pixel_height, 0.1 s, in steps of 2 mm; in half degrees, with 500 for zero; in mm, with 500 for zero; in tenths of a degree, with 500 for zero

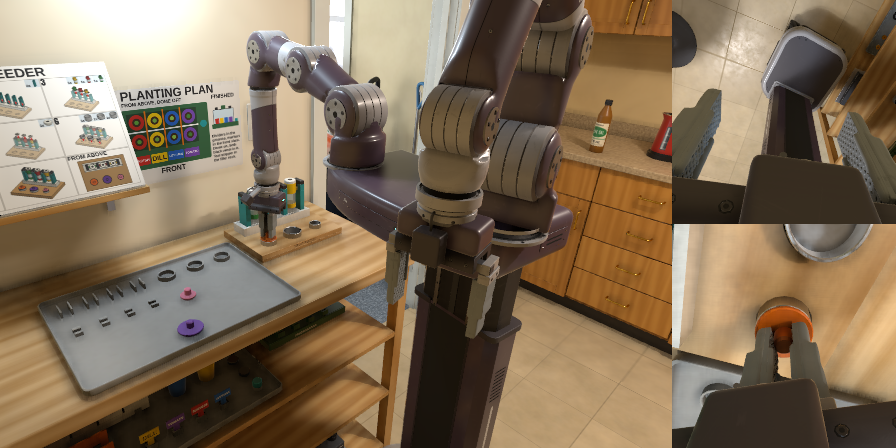R -179 596 1206, -1 100 0, 95 1 -31, 14. L 126 323 464, 0 100 0, -79 0 61, 94. Base. Camera 1538, 1 42 91, 100 -3 0

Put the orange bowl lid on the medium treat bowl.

R267231471500500500486 L433305607500500500500 B500500500
